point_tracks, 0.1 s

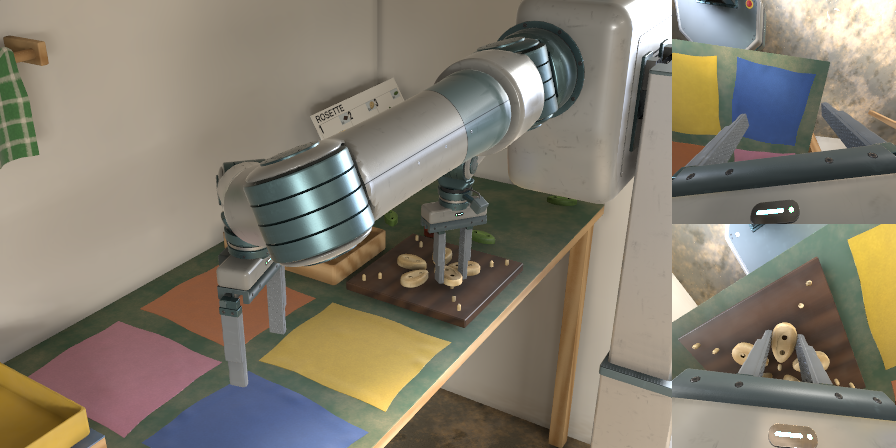R 245 107 1722, 2 90 43, -95 15 -28, 42. L -113 184 1181, 2 90 43, -33 41 -85, 128. Base. Camera 890, -2 -90 -43
0: (452.4, 222.4, 1.671)
1: (463.2, 270.7, 1.731)
2: (436.6, 275.6, 1.714)
10: (252.7, 277.3, 1.129)
11: (236.3, 378.0, 1.118)
12: (277.7, 322.8, 1.244)
base: (0.000, 0.000, 0.000)

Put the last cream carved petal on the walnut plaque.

0: (452.3, 225.1, 1.673)
1: (460.9, 273.6, 1.732)
2: (438.6, 277.8, 1.717)
10: (252.8, 277.2, 1.130)
11: (236.3, 378.0, 1.118)
12: (277.8, 322.8, 1.244)
